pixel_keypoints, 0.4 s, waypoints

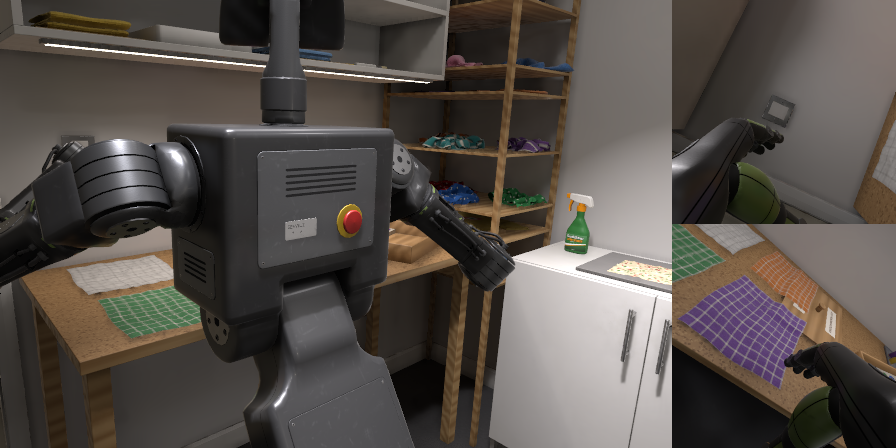R 33 54 1205, -3 98 22, -65 -18 73, 96, tips 15 -12 123, 21 106 124, 4 106 125, -13 107 122, -28 104 102. L -594 -75 1101, -61 55 57, 1 72 -69, 96, tips 15 12 123, 21 -106 124, 4 -106 125, -13 -107 122, -28 -104 102. Base. Camera 453, 3 -98 -22

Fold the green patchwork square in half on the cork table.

R514460500529539500497524500 L257424521249515501251474508t500500500i500500500m500500500 B500500500
